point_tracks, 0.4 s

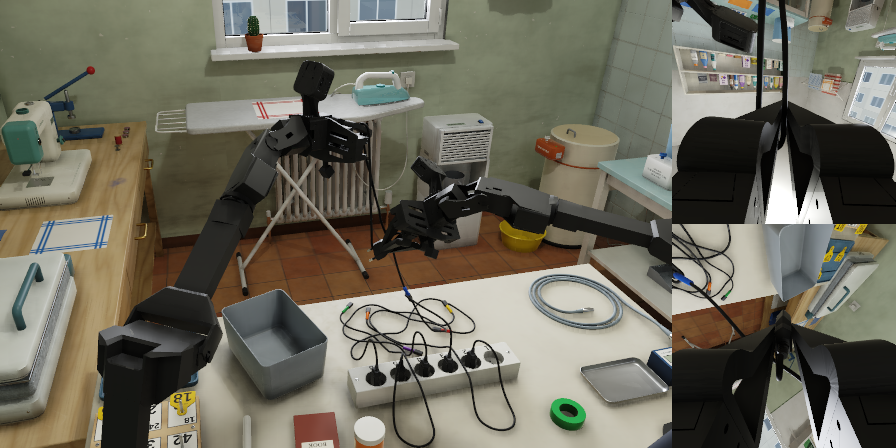R 91 39 978, -68 42 61, -72 -19 -67, 13. L 49 -149 897, 72 -23 66, -69 -32 65, 0. Camera 789, 1 -87 -48
0: (440.2, 216.0, 0.905)
1: (392.5, 246.4, 0.990)
2: (380.2, 243.4, 0.967)
10: (309.8, 140.3, 0.818)
11: (361.0, 129.4, 0.904)
12: (370.0, 132.1, 0.891)

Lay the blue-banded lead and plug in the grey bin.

0: (417.5, 226.2, 0.916)
1: (381.2, 260.6, 1.009)
2: (355.3, 255.1, 0.968)
10: (308.7, 124.2, 0.803)
11: (359.4, 112.4, 0.889)
12: (368.7, 114.9, 0.876)
